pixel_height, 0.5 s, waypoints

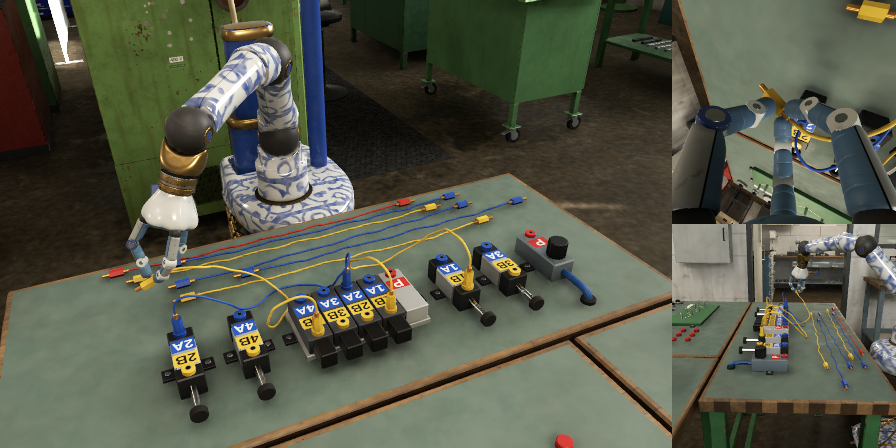R -323 562 760, -31 91 -27, 95 32 -3, 9, tips 0 -17 146, 10 4 145, -10 4 145. Base. Camera 701, -2 53 85, 100 3 0

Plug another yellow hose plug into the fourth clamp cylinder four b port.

R195266184489535448491i492500497m508499496 B500500500
